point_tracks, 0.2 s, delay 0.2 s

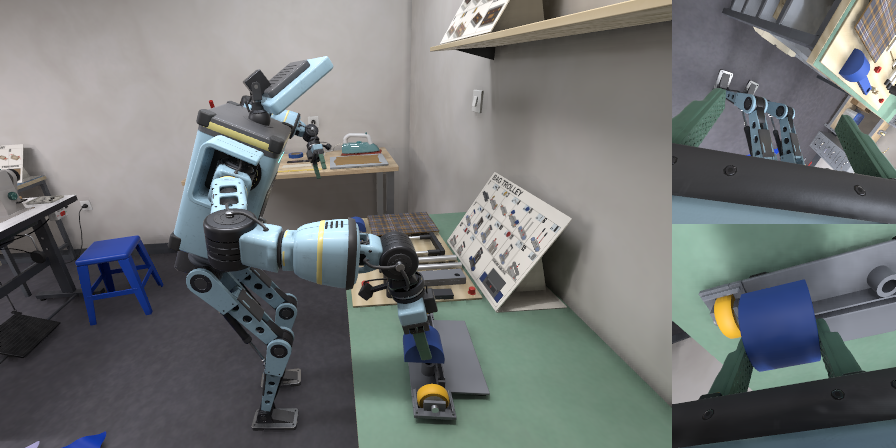R 178 238 705, 32 87 37, 12 -42 90, 57. L -73 -255 1691, 27 95 -17, 27 -25 -93, 110. Base. Camera 1403, -7 -91 -40
0: (407.7, 292.8, 0.661)
1: (424.4, 354.4, 0.670)
2: (420.3, 326.9, 0.740)
10: (313.8, 148.4, 1.712)
11: (323.3, 165.4, 1.631)
12: (317.2, 175.7, 1.752)
base: (0.000, 0.000, 0.000)

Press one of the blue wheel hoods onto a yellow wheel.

0: (412.9, 316.2, 0.611)
1: (430.4, 380.3, 0.624)
2: (426.3, 352.1, 0.684)
